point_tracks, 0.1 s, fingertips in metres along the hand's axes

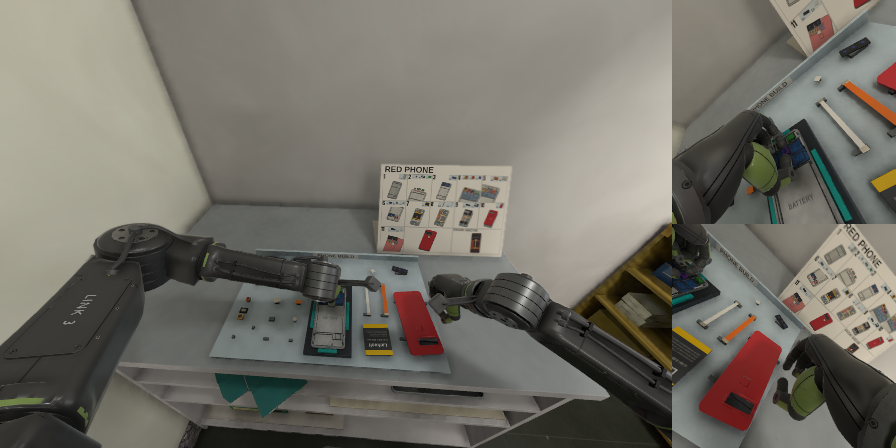R 242 204 535, 0 79 62, -7 -62 79, 5, tips 17 33 106, 18 61 108, 6 44 75, -10 40 66, -21 39 60. L -9 197 617, 0 79 61, -6 61 -79, 4, tips 18 -32 106, 19 -58 108, 7 -43 69, -10 -41 61, -21 -40 55. Base. Camera 559, 0 -79 -61
0: (452.7, 276.0, 0.461)
1: (438.5, 313.1, 0.526)
2: (434.0, 303.6, 0.545)
3 thumb: (0.017, 0.033, 0.106)
4 index: (0.018, 0.061, 0.108)
5 middle: (0.006, 0.044, 0.075)
6 ring: (-0.010, 0.040, 0.066)
7 little: (-0.021, 0.039, 0.060)
10: (331.3, 265.0, 0.544)
11: (331.5, 298.4, 0.607)
12: (332.1, 290.9, 0.627)
13 thumb: (0.018, -0.032, 0.106)
14 index: (0.019, -0.058, 0.108)
15 middle: (0.007, -0.043, 0.069)
16 ring: (-0.010, -0.041, 0.061)
17 little: (-0.021, -0.040, 0.055)
base: (0.000, 0.000, 0.000)

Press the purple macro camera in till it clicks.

0: (452.7, 276.0, 0.462)
1: (438.5, 313.1, 0.526)
2: (434.1, 303.5, 0.545)
3 thumb: (0.018, 0.033, 0.106)
4 index: (0.018, 0.062, 0.108)
5 middle: (0.006, 0.044, 0.074)
7 little: (-0.022, 0.039, 0.059)
10: (330.9, 263.8, 0.541)
11: (331.1, 297.5, 0.604)
12: (331.7, 289.9, 0.624)
13 thumb: (0.018, -0.033, 0.106)
14 index: (0.018, -0.061, 0.108)
15 middle: (0.007, -0.043, 0.072)
16 ring: (-0.010, -0.041, 0.063)
17 little: (-0.021, -0.040, 0.058)
